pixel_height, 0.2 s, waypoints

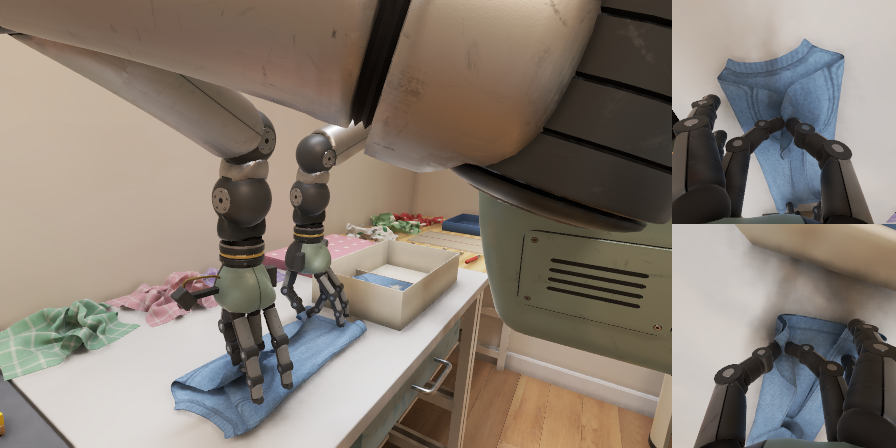R -44 322 713, 0 100 1, 97 0 -25, 0, tips 0 -11 144, 23 77 145, 0 7 146, -23 77 145. L -120 302 490, 0 100 0, -69 0 72, 0, tips 0 11 145, 23 -78 145, 0 -7 147, -23 -77 145. Base. Camera 352, 1 19 98, 100 -5 0

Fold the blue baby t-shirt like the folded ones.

R305309029500497500499t500514493i500500500m500478488r500500500 L243362045500502500500t500483492i500500500m500525486r500500499 B500500500
